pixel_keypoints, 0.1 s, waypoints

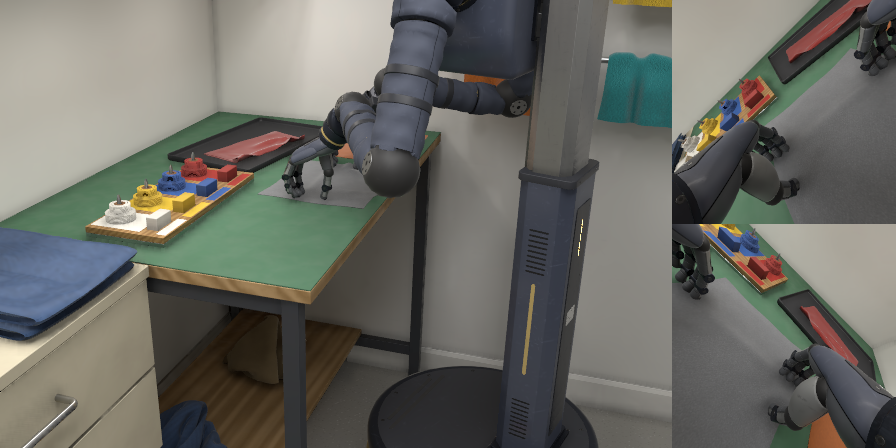R 19 -146 1888, 0 93 38, -98 -8 19, 43, tips 15 17 124, 21 76 125, 4 74 126, -12 73 122, -28 75 109. L -52 -71 1704, 0 92 38, 90 17 -41, 41, tips 15 -19 125, 21 -75 126, 5 -74 125, -12 -75 122, -28 -77 109. Base. Camera 596, 0 -93 -38

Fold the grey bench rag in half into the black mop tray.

R507335500516409501497408499t501510498i500495500m500497499r500497500l500498500 L473370500489453499461447501t500500500i499500500m500498501l500500500 B500500500
